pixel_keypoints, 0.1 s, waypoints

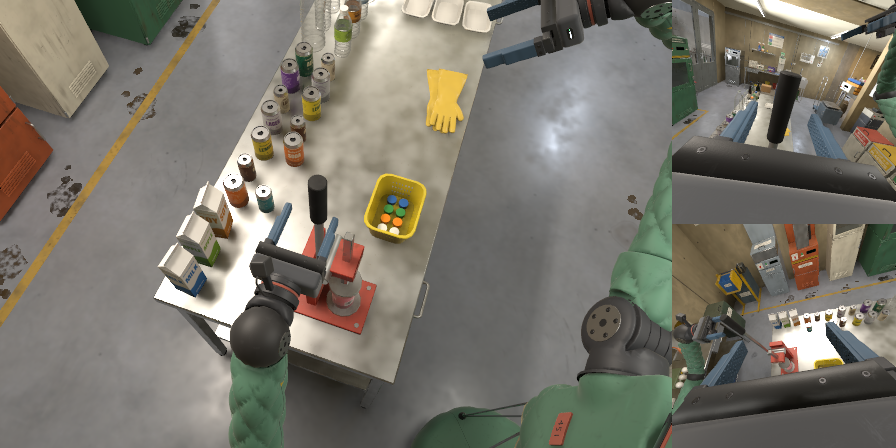R 245 -292 759, -83 13 54, 22 -82 54, 110. L -43 -9 812, 33 -84 43, 94 30 -14, 71. Camera 1410, 2 -46 -89

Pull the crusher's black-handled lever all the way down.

R740175500654257500658181500 L448579501499496503451473501
